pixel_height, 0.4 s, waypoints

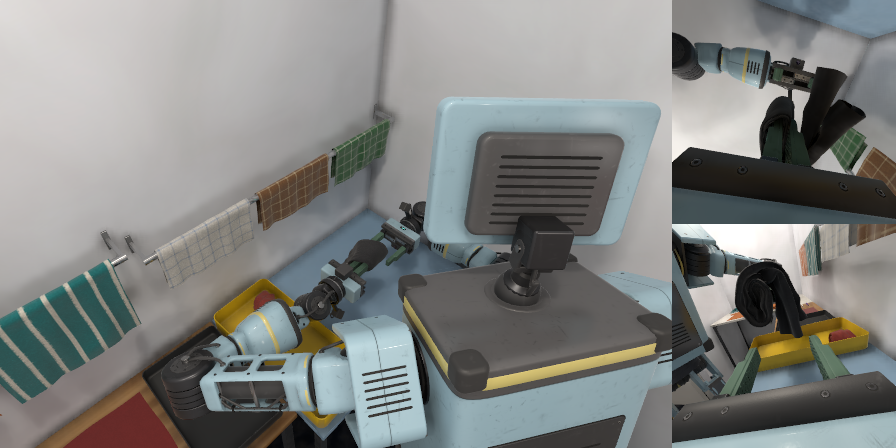R 143 896 800, -70 6 -71, -72 0 70, 67. L 100 840 725, 66 5 75, -75 2 66, 6. Base. Camera 1099, 2 70 72, 100 -2 0

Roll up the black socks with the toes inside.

R376252202497501503506 L367259261501505500498 B500500500
